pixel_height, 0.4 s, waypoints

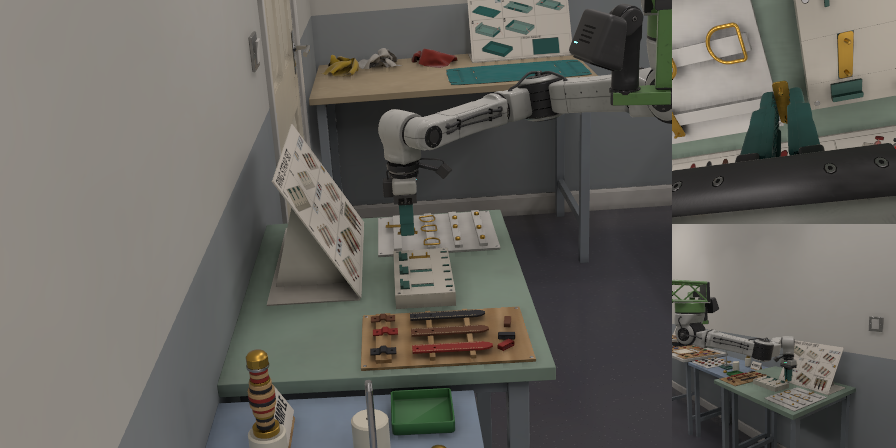R 92 739 1857, 0 100 0, -6 0 -100, 13. Base. Camera 805, -3 36 93, 100 9 0

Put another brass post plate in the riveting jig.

R416245063500498500498
